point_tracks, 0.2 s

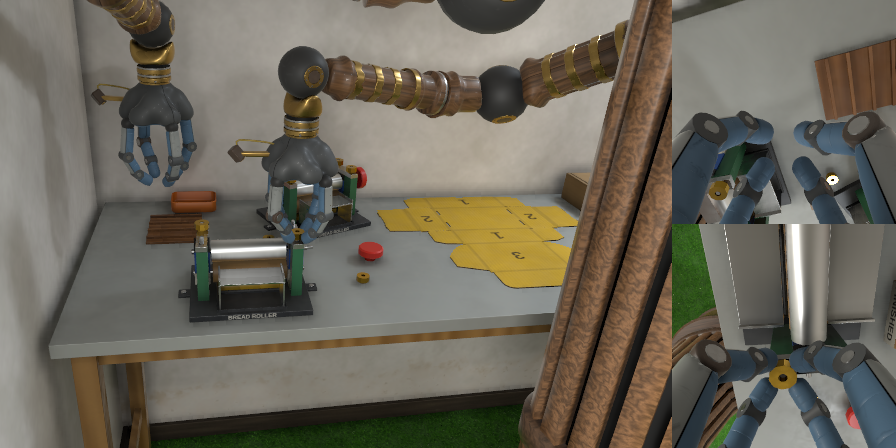R -70 11 1055, -6 91 41, 60 -30 74, 23, tips 0 -22 179, 21 0 179, 0 21 178, -22 0 179. L -344 -98 1139, -6 90 42, -66 -35 66, 34, tips 0 26 178, 27 0 179, 0 -27 178, -26 0 179. Base. Camera 594, 6 -91 -41
0: (298.8, 166.4, 1.005)
1: (288.7, 232.7, 1.039)
2: (304.1, 225.4, 1.071)
3: (0.000, -0.022, 0.179)
4: (0.021, 0.000, 0.179)
5: (0.000, 0.021, 0.178)
6: (-0.022, 0.000, 0.179)
10: (155.9, 112.8, 1.088)
11: (153.7, 169.0, 1.156)
12: (166.4, 177.1, 1.121)
13: (0.000, 0.026, 0.178)
14: (0.027, 0.000, 0.179)
15: (0.000, -0.027, 0.178)
16: (-0.026, 0.000, 0.179)
base: (0.000, 0.000, 0.000)

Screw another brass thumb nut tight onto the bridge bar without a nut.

0: (298.5, 167.1, 1.005)
1: (292.5, 235.2, 1.033)
2: (299.9, 224.3, 1.076)
3: (0.000, -0.025, 0.179)
4: (0.025, 0.000, 0.179)
5: (0.001, 0.025, 0.178)
6: (-0.025, 0.000, 0.179)
10: (155.8, 112.9, 1.088)
11: (153.6, 169.0, 1.157)
12: (166.3, 177.1, 1.121)
14: (0.027, 0.001, 0.179)
16: (-0.026, -0.001, 0.178)
